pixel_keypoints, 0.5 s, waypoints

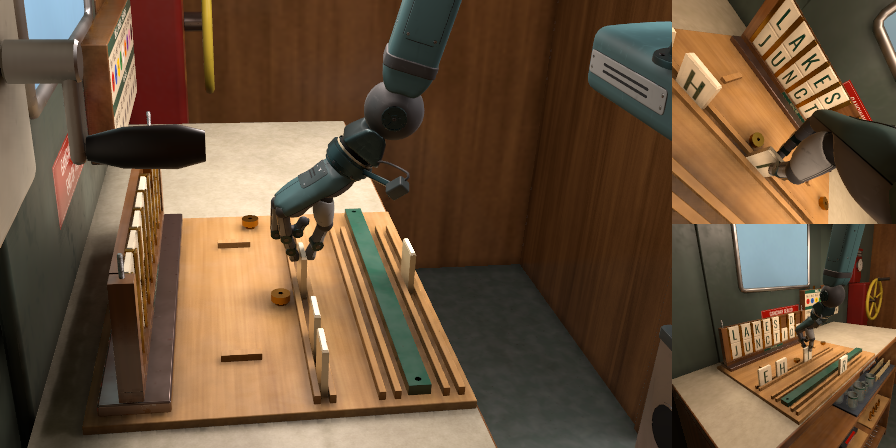R -49 38 1126, -6 81 59, -98 5 -18, 0, tips 15 34 125, 16 55 126, 6 44 74. Base. Camera 597, 3 -90 -43

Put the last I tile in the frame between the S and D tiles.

R467402490471515490457516490t501511496i502489496m500500496
